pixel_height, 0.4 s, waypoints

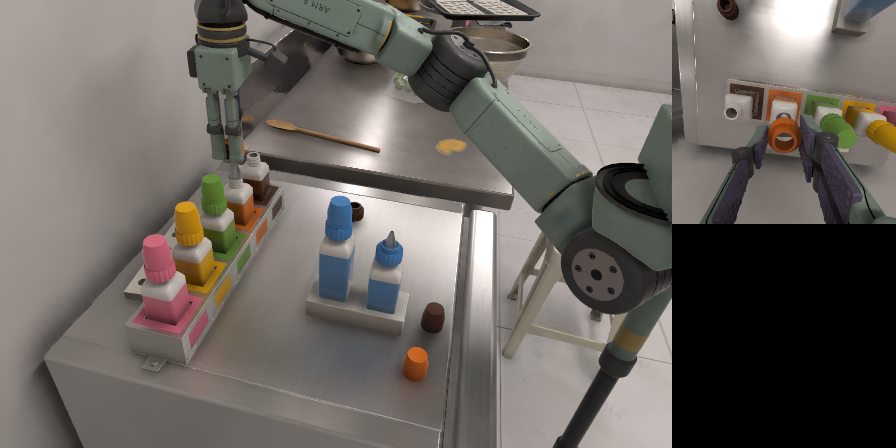R -141 351 687, 0 100 0, -12 0 -99, 34. Base. Camera 538, 3 58 81, 100 -5 0

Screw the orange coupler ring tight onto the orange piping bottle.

R233162151500500500493 B500500500
